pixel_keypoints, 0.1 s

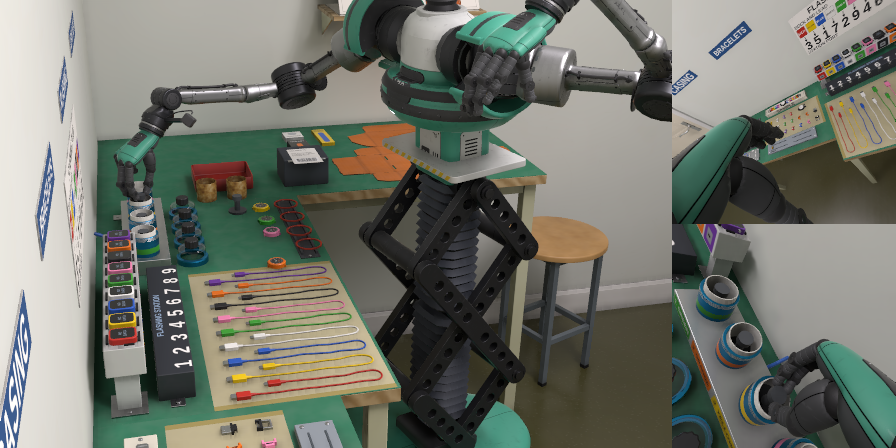R -445 -72 2020, 0 92 40, -67 30 -68, 16, tips 15 31 124, 24 63 125, 7 62 125, -10 43 56, -22 41 51. L 246 -186 1337, 0 92 40, 88 -18 44, 96, tips 15 12 123, 21 -106 124, 4 -106 125, -13 -107 122, -28 -104 102. Base. Camera 1634, 0 -92 -39

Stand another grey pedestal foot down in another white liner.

R300377500308449497301453502t500506499i499496499m500497499r500500500l500500501 L668194500 B500500500
